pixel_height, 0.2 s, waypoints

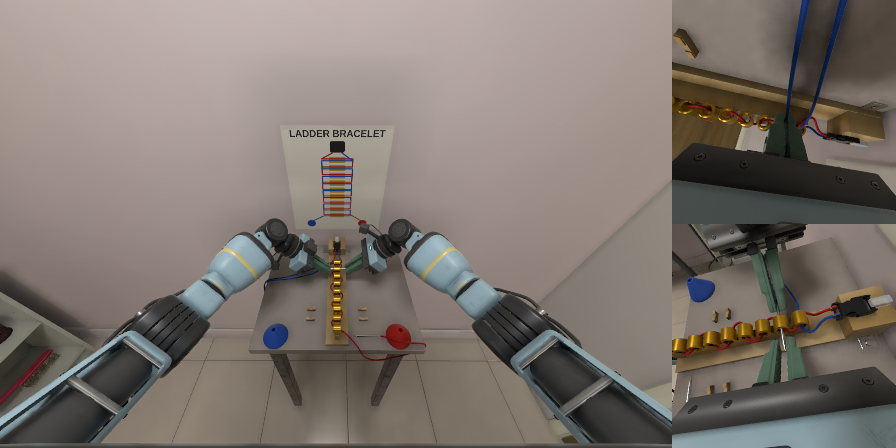R 42 564 454, -71 70 0, 1 0 100, 10. L -31 565 455, 71 71 0, 0 0 100, 3. Base. Head 0 40. Camera 621, 0 64 77, 100 0 0

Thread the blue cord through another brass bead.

R348267056500500500491 L325267055500500500497
